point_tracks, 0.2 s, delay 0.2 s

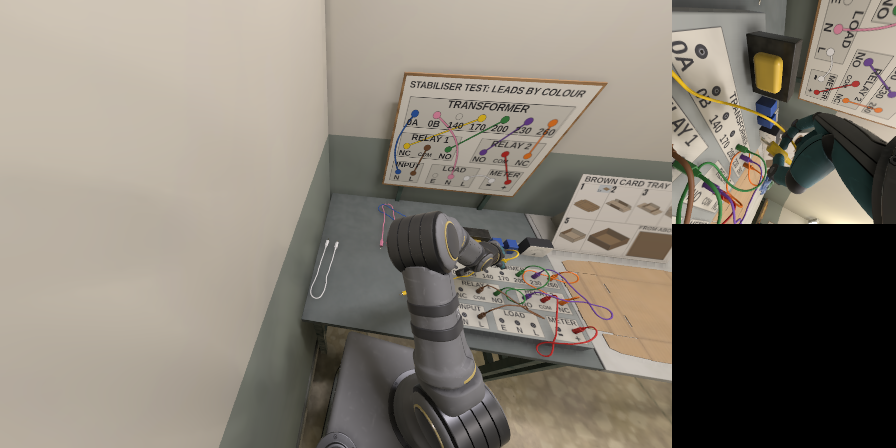R 519 116 688, 77 57 27, 32 -72 61, 1, tips 16 30 91, 19 49 91, 5 38 53. Base. Camera 764, 0 -64 -77
0: (480.4, 239.2, 0.656)
1: (504.3, 263.6, 0.682)
2: (503.3, 258.0, 0.695)
3: (0.016, 0.030, 0.091)
4: (0.019, 0.049, 0.091)
5: (0.005, 0.038, 0.053)
base: (0.000, 0.000, 0.000)

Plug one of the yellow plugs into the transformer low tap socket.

0: (497.2, 237.5, 0.711)
1: (518.3, 265.5, 0.724)
2: (518.9, 260.9, 0.735)
3: (0.019, 0.043, 0.083)
4: (0.018, 0.036, 0.083)
